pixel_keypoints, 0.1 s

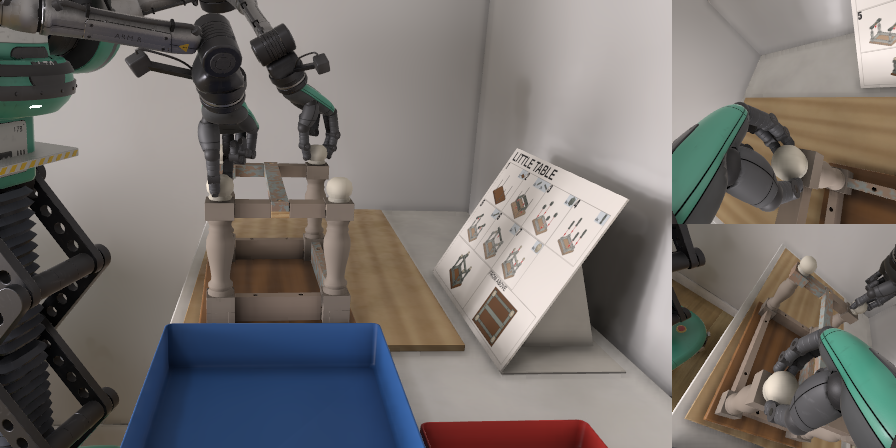R -172 -59 949, -5 96 26, -2 -27 96, 32, tips 16 23 124, 23 69 126, 6 71 126, -10 40 60, -21 39 55. L -37 -138 1252, -5 96 27, -67 17 -72, 32, tips 14 -22 124, 24 -69 125, 6 -69 125, -10 -40 60, -21 -40 54. Base. Camera 459, 4 -96 -27

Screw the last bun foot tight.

R383312499376440511390433492t501513497i499493499m500491498r500500498l500500498 L483296500471390509490390490t501484497i499508498m500506498r500499498l500500498 B500500500
